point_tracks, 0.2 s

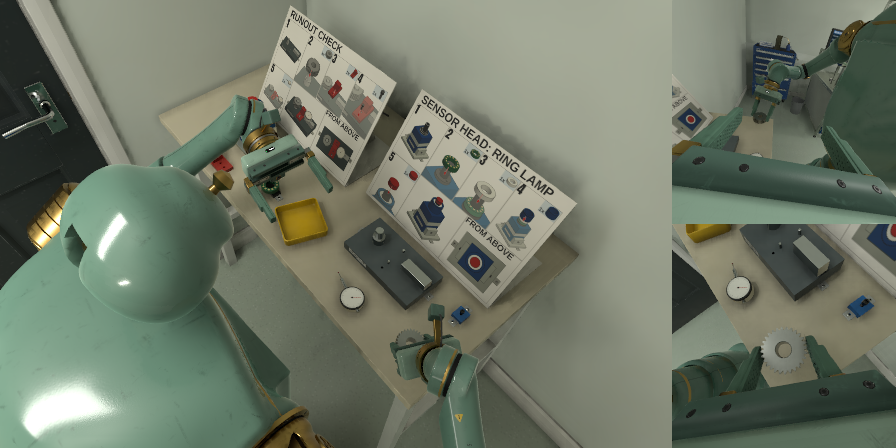R 148 237 945, -15 2 99, 97 -20 15, 59. L -67 -44 879, 54 79 -30, -84 46 -29, 110. Base. Camera 1827, 0 -58 -81
0: (431.8, 359.3, 0.826)
1: (391.3, 348.3, 0.939)
2: (429.3, 338.6, 0.951)
10: (266.0, 150.3, 0.915)
11: (267.4, 215.3, 0.860)
12: (328.5, 183.4, 0.898)
base: (0.000, 0.000, 0.000)

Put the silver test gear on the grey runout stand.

0: (425.4, 334.5, 0.836)
1: (389.5, 325.1, 0.951)
2: (422.7, 318.1, 0.960)
10: (265.9, 150.2, 0.915)
11: (267.3, 215.2, 0.861)
12: (328.3, 183.3, 0.898)
